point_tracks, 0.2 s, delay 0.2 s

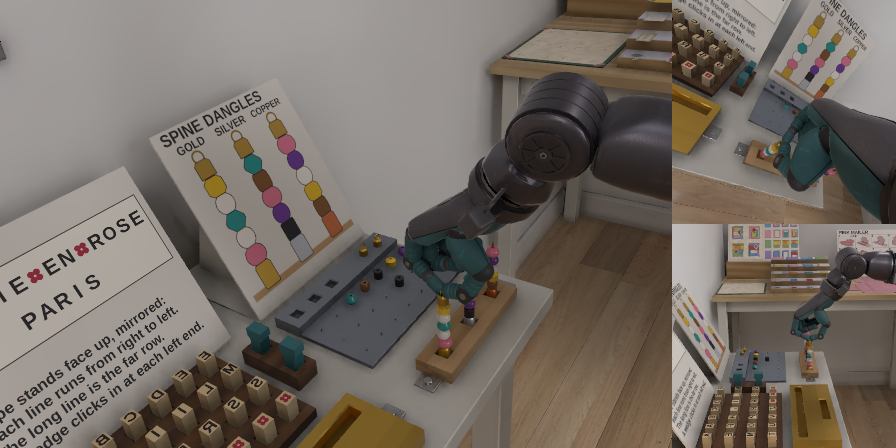R 114 78 652, 12 89 45, -66 -26 70, 0, tips 18 40 101, 20 53 101, 7 33 74, -8 29 67, -17 31 59. Base. Camera 1300, -11 -85 -51
0: (439.0, 192.9, 0.598)
1: (452.0, 300.7, 0.645)
2: (436.9, 294.1, 0.659)
3: (0.018, 0.040, 0.101)
4: (0.020, 0.053, 0.101)
5: (0.007, 0.033, 0.074)
6: (-0.008, 0.029, 0.067)
7: (-0.017, 0.031, 0.059)
base: (0.000, 0.000, 0.000)

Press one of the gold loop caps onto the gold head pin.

0: (438.5, 193.0, 0.598)
1: (452.3, 300.8, 0.644)
2: (437.1, 294.1, 0.659)
3: (0.018, 0.044, 0.101)
4: (0.020, 0.051, 0.102)
6: (-0.008, 0.029, 0.065)
7: (-0.016, 0.031, 0.060)
